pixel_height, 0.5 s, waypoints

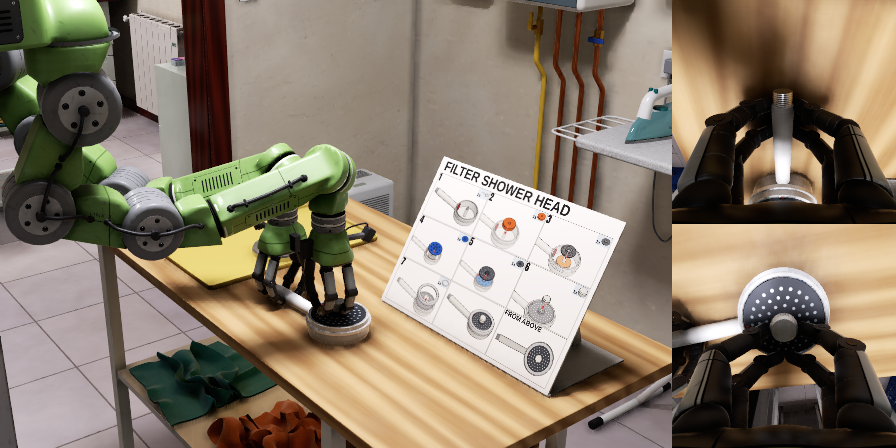R -15 747 1448, 0 100 0, 49 0 -87, 25, tips 18 -20 146, 18 21 146, -18 9 143, -18 -8 143. L -103 790 1585, 0 100 0, 78 0 63, 17, tips 19 15 146, 18 -19 146, -18 -18 146, -18 16 146. Base. Camera 806, 0 38 93, 100 0 0

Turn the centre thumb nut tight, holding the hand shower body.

R327301059500566499485t500510497i500488496m500500500r500502500 L283291017500500500485t500472485i500540476m500538478r500466481 B500500500
